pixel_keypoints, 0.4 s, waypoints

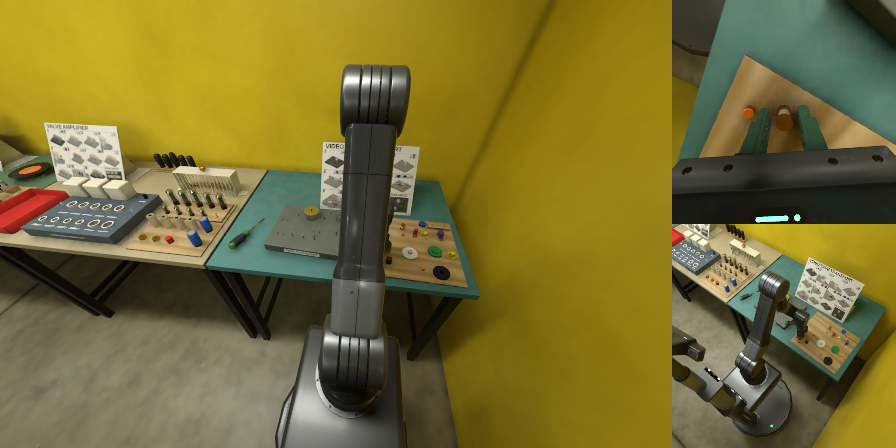R 137 122 832, 0 73 69, -45 -61 65, 31. Base. Head 8 43. Camera 1527, 0 -72 -69

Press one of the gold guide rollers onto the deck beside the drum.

R540515502536551515534546491 B500500499
